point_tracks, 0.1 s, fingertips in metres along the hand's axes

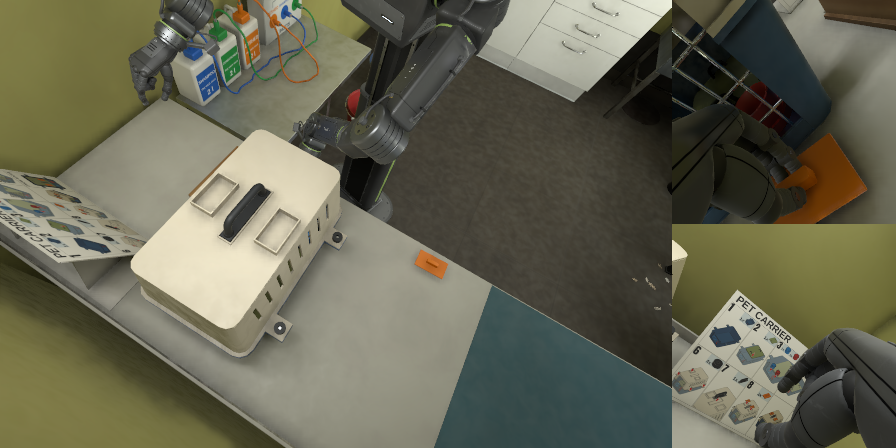R -391 -272 709, -32 62 71, -56 48 -67, 18, tips 12 18 105, 12 61 105, 6 37 62, -8 34 55, -18 33 50. L -133 -127 1026, -15 48 86, 56 -68 48, 8, tips 12 -28 104, 20 -48 105, 5 -49 105, -8 -34 53, -17 -33 48. Base. Camera 903, 12 -44 -89
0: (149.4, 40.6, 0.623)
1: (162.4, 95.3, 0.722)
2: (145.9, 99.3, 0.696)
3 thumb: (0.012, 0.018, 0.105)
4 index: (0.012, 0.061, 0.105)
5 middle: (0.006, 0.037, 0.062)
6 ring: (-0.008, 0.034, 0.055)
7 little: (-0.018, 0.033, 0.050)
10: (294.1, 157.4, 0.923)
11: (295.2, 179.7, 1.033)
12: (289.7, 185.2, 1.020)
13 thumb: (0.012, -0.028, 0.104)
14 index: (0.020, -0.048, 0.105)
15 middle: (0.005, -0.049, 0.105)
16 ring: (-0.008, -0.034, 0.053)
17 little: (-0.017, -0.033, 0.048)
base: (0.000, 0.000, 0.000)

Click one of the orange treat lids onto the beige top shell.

0: (149.6, 40.7, 0.623)
1: (162.6, 95.3, 0.721)
2: (146.1, 99.4, 0.696)
3 thumb: (0.012, 0.017, 0.105)
10: (294.2, 147.4, 0.886)
11: (294.5, 172.4, 0.994)
12: (290.4, 176.5, 0.985)
13 thumb: (0.014, -0.039, 0.100)
14 index: (0.019, -0.041, 0.103)
15 middle: (0.005, -0.044, 0.103)
16 ring: (-0.008, -0.034, 0.051)
17 little: (-0.017, -0.034, 0.046)
